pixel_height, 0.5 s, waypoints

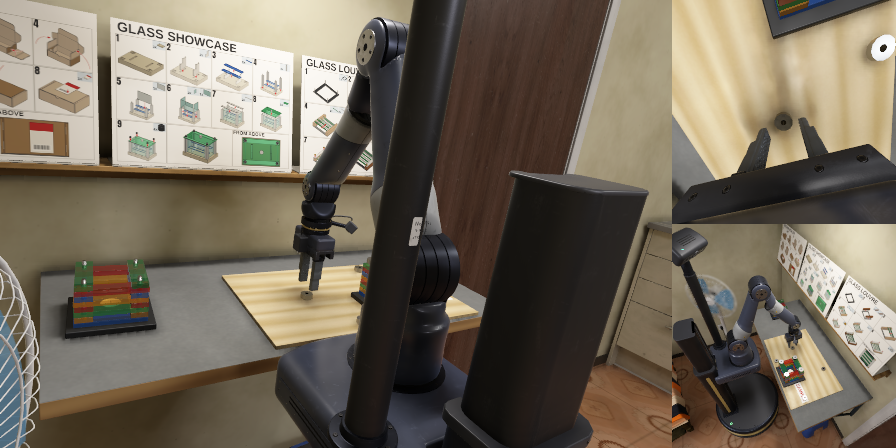R -9 407 992, -1 100 1, 52 1 -85, 43. Base. Camera 463, 3 26 97, 99 -14 0

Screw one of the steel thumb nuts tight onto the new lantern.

R306292025 B500500500
